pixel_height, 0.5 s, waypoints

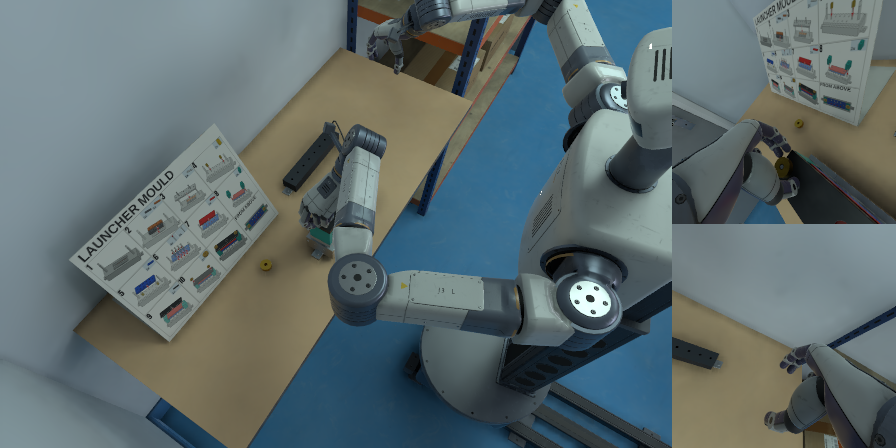R 128 802 974, 0 100 0, -69 0 73, 67, tips 15 6 124, 24 88 125, 7 88 125, -10 40 66, -21 39 60. L -38 905 563, 0 100 0, 83 0 56, 37, tips 15 -19 124, 24 -72 125, 6 -72 125, -10 -40 66, -22 -39 59. Base. Camera 1045, 0 86 51, 100 0 0

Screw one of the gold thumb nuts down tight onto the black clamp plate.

R384061242500500500499t500500500i500500500m500500500r500500500l500500500 L321217139500494500499t500498501i500499500m500499500r500500501l501501500 B500500500
